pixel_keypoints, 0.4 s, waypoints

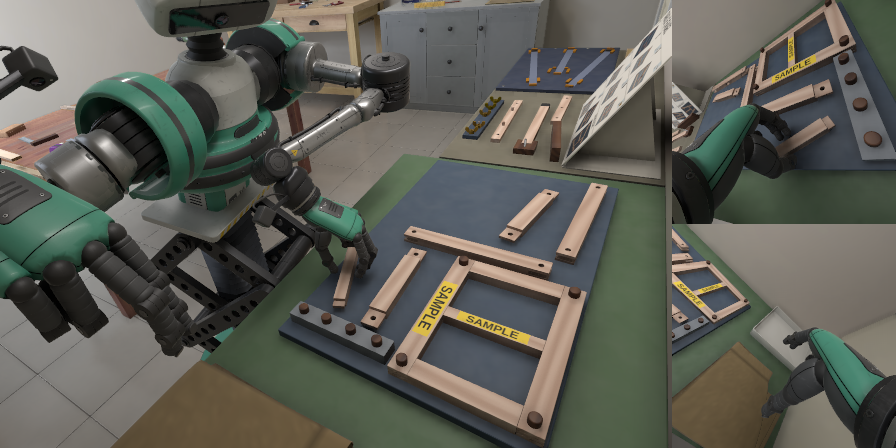R -172 73 327, 13 81 56, 92 11 -38, 96, tips 15 -12 123, 24 105 124, 6 106 125, -10 40 66, -21 39 60. L 19 78 736, 13 81 57, -97 -2 24, 31, tips 15 -24 124, 24 -70 125, 7 -70 125, -10 -40 66, -22 -39 59. Base. Camera 519, -13 -82 -56

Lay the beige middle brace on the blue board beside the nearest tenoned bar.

R202438500t500500500i500500500m499500500r500500501l500500500 L502484504495565504525568502t500500500i500500500m499500500r500500500l501500500 B500500500
